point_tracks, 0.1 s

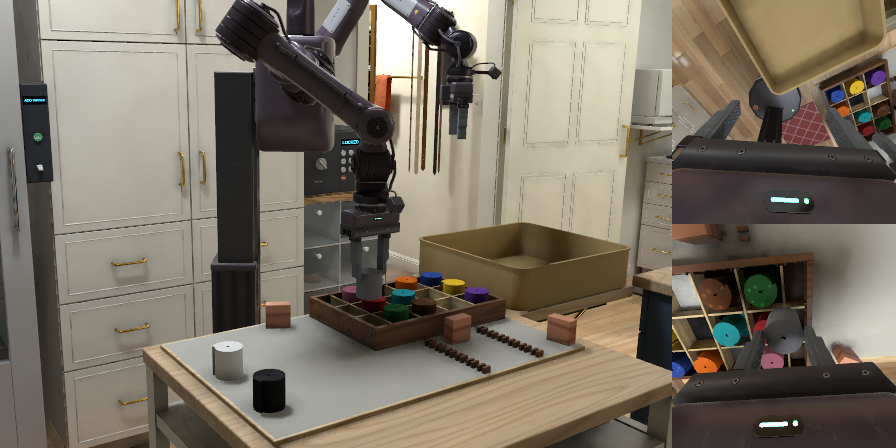R 65 89 1443, -1 98 21, -83 11 -55, 50. L 298 -226 1810, -1 98 21, 2 21 -98, 110. Base. Camera 523, 1 -98 -21
0: (369.7, 208.5, 1.418)
1: (382.5, 266.2, 1.462)
2: (353.7, 271.2, 1.423)
10: (458.6, 81.3, 1.785)
11: (461.1, 133.4, 1.747)
12: (451.7, 128.7, 1.874)
base: (0.000, 0.000, 0.000)

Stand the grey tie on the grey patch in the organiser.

0: (375.1, 204.2, 1.468)
1: (386.1, 260.2, 1.511)
2: (360.8, 264.5, 1.475)
10: (458.7, 81.4, 1.785)
11: (461.3, 133.4, 1.747)
12: (451.8, 128.8, 1.874)
